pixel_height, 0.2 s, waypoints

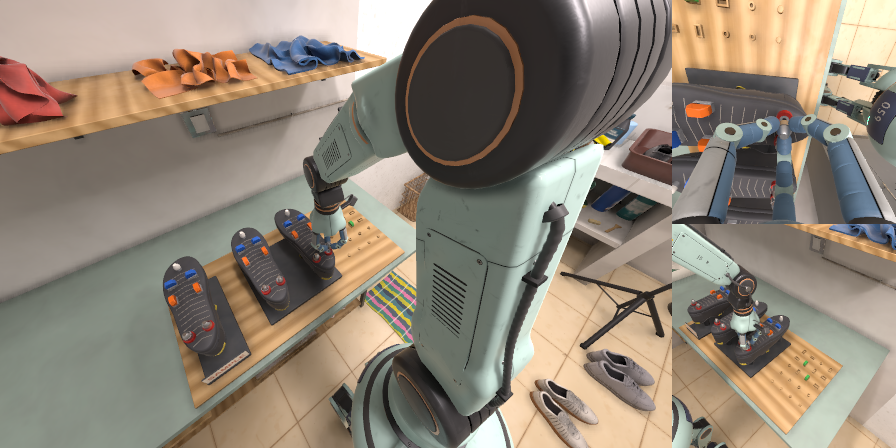R -21 521 387, 0 100 1, 22 1 -98, 13, tips 0 -15 146, 12 7 146, -12 7 146. Base. Camera 714, 0 75 67, 100 0 0

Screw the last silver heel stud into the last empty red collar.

R327244190499499500487t500512494i485491491m515490491 B500500500
